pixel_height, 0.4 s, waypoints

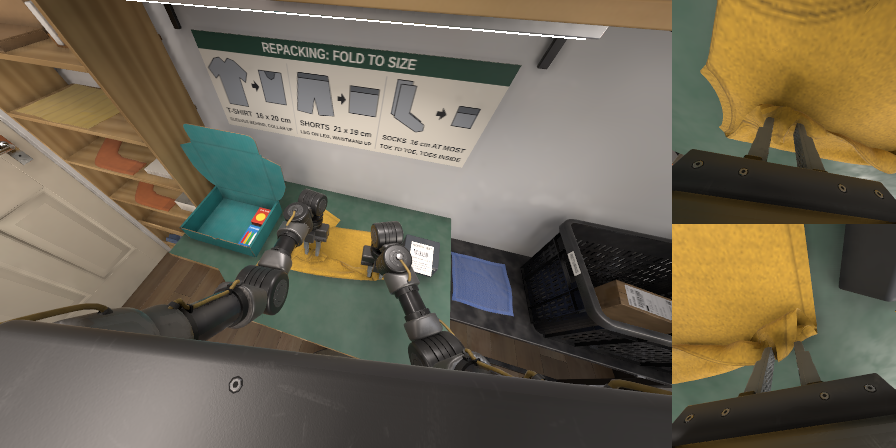R 135 730 308, -2 99 -14, 98 0 -21, 29. L -88 736 399, -7 94 -34, 98 0 -20, 29. Base. Head 6 54. Camera 768, 0 81 58, 100 0 0

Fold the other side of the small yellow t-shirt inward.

R374269035500500500508 L312247033500500500507 B500500500 E501500
